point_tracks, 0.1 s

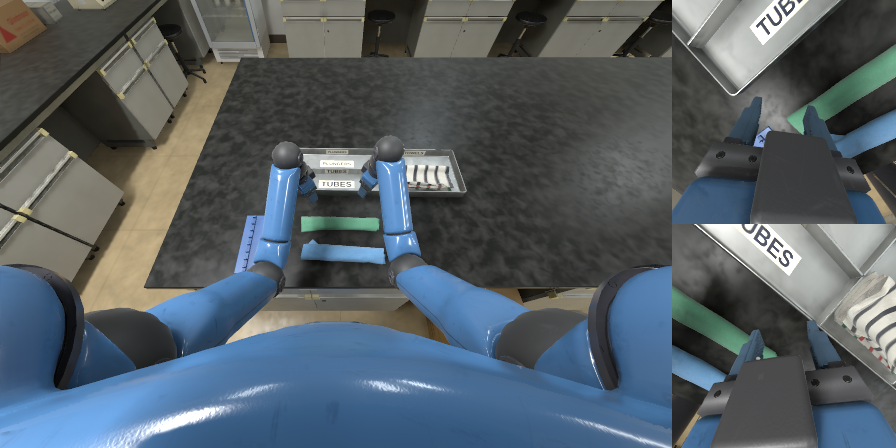R 116 -132 799, -10 26 96, 67 -69 26, 64. L -100 -111 787, 11 27 96, 64 72 -27, 61. Base. Head 0 60. Camera 1519, 0 -50 -87
0: (376.8, 169.4, 0.684)
1: (360.0, 193.8, 0.788)
2: (374.9, 178.5, 0.810)
10: (297.5, 175.3, 0.673)
11: (313.7, 199.4, 0.776)
12: (299.8, 183.8, 0.798)
base: (0.000, 0.000, 0.000)
head: (0.001, 1.046)

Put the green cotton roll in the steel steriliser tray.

0: (376.0, 174.8, 0.684)
1: (359.8, 200.3, 0.785)
2: (372.4, 183.2, 0.811)
10: (299.8, 179.2, 0.676)
11: (314.9, 204.6, 0.776)
12: (303.9, 187.4, 0.802)
